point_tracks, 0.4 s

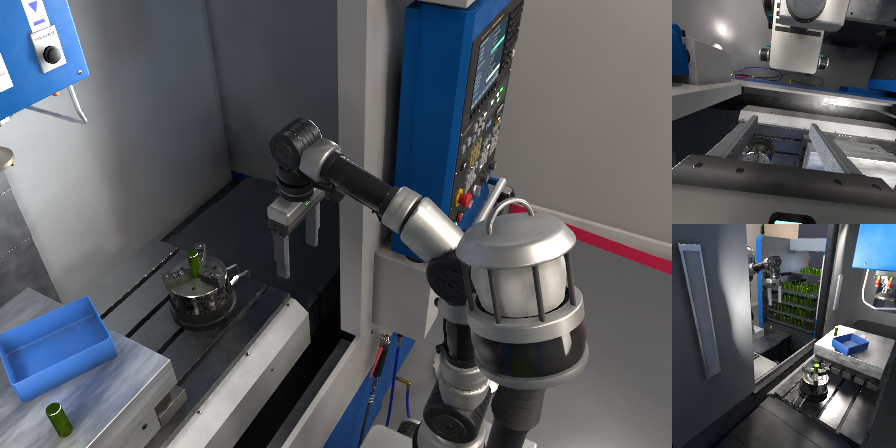R -77 64 1189, -3 74 67, -50 57 -65, 96. Camera 1121, -1 -77 -64
0: (296.1, 209.7, 1.109)
1: (311.9, 237.6, 1.227)
2: (281.2, 271.9, 1.152)

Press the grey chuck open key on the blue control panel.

0: (360.5, 208.2, 1.109)
1: (361.6, 231.7, 1.229)
2: (337.0, 259.0, 1.175)
